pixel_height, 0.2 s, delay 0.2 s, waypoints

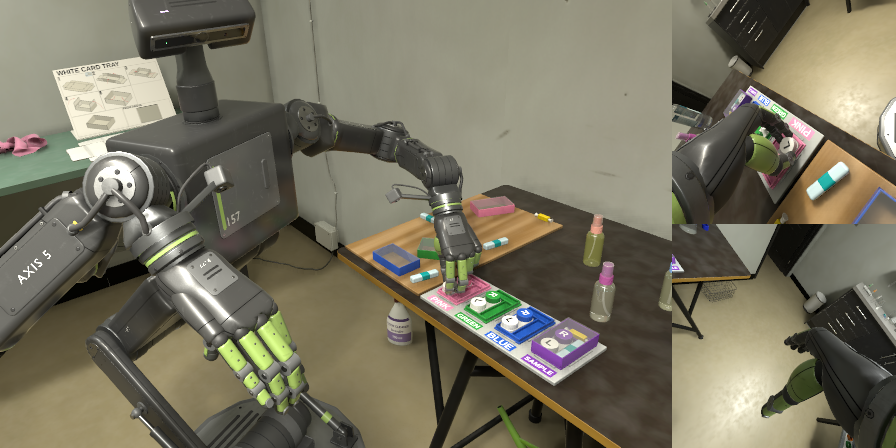R -120 371 429, 0 100 0, 85 0 -53, 96, tips 15 -12 123, 21 106 124, 4 106 125, -13 107 122, -28 104 102. L 179 587 890, 1 100 1, -16 -1 99, 20, tips 15 -30 124, 25 -64 126, 6 -65 125, -10 -41 58, -21 -40 52. Base. Camera 620, -4 44 90, 100 8 0

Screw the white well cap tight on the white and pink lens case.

R251366249 L449282032499540501485t502478493i497513496m500510496r500499499l500499499 B500500500
